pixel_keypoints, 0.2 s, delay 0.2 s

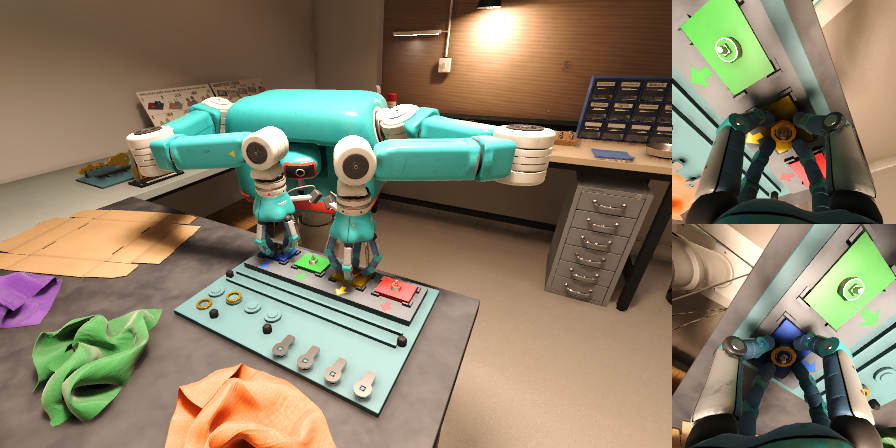R -123 47 737, 3 89 46, -57 40 -72, 32, tips 0 -23 123, 23 0 123, 0 23 123, -23 0 123. L 32 86 655, 1 89 45, 26 -44 86, 31, tips 0 22 123, 22 0 123, 0 -22 123, -23 0 123. Base. Camera 1221, -3 -89 -46

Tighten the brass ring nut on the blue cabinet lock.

R435454501440521509445542492t500500500i500500500m500500500r500500500 L516481500506556498526576503t500501500i501500500m500500500
